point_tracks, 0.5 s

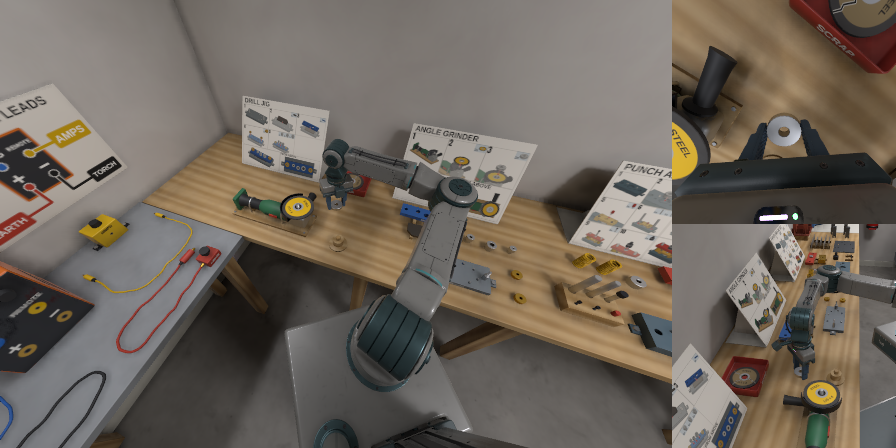R 1 -76 861, 0 62 79, 95 -26 20, 47. Camera 700, 0 -62 -79
0: (335.4, 179.2, 0.767)
1: (327.0, 205.4, 0.854)
2: (343.4, 201.3, 0.868)

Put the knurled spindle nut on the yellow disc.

0: (310.0, 163.9, 0.692)
1: (306.3, 195.9, 0.774)
2: (319.4, 188.8, 0.797)
